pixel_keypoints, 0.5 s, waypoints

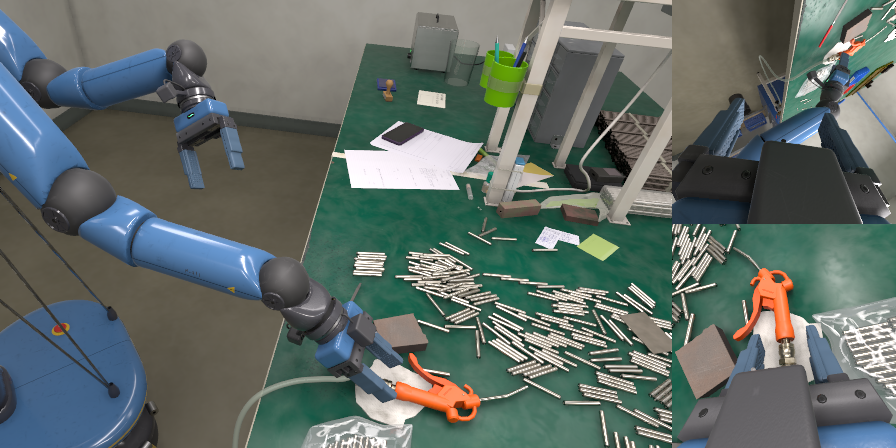R 80 233 687, 70 67 26, -26 57 -78, 52. L -219 -93 812, 28 95 -12, 83 -30 -46, 92. Camera 641, 7 -79 -61

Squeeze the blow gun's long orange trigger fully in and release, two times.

R455592458519642461508698458 L364332500
